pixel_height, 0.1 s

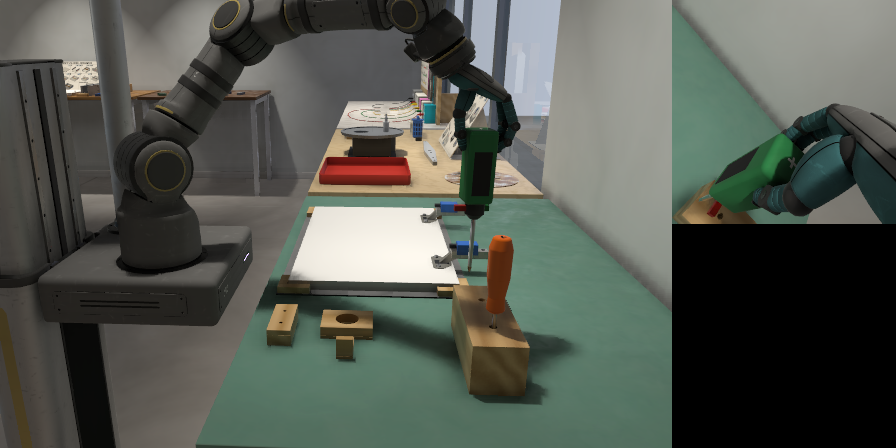R 210 142 831, -1 100 0, 100 1 2, 36, tips 12 13 105, 20 61 106, 5 62 105. Base. Camera 435, 0 30 95, 100 1 0

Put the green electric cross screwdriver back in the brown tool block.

R490149291500508500485t502530491i498485496m500486495
